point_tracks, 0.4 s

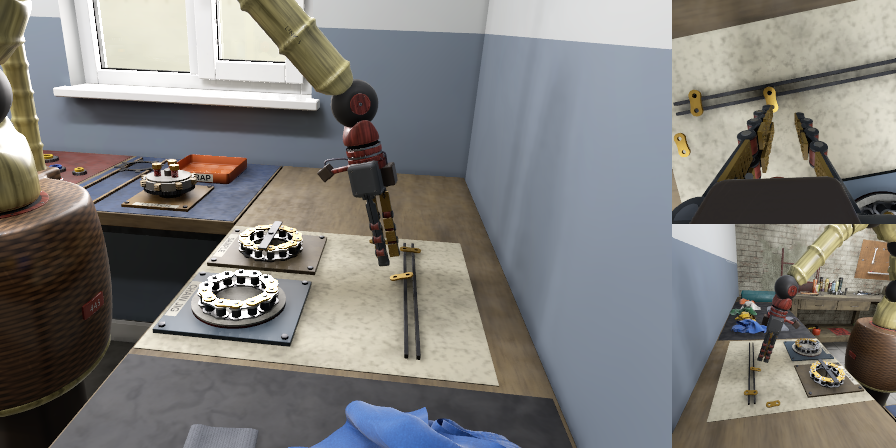R 92 51 950, 22 93 29, -27 34 -90, 30. Base. Camera 1261, 4 -93 -37
0: (371.2, 189.4, 0.915)
1: (385.9, 244.9, 0.973)
2: (381.2, 255.3, 0.928)
base: (0.000, 0.000, 0.000)

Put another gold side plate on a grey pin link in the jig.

0: (383.5, 202.2, 0.934)
1: (398.2, 254.3, 0.995)
2: (397.2, 265.5, 0.949)
